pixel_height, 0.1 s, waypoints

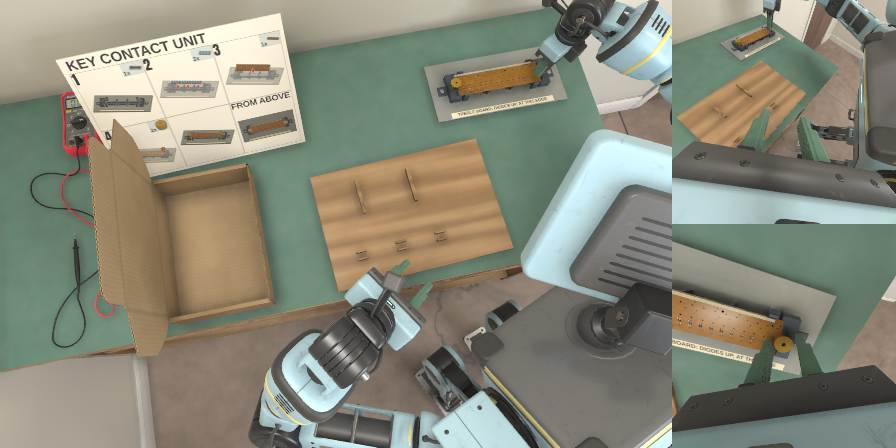R 500 1001 636, 0 100 0, 75 0 66, 32. L 134 782 106, 57 61 55, 69 0 -72, 40. Base. Camera 1049, 1 97 24, 100 -1 0

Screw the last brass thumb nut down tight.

R544065049500393500500 L413277267 B500500500
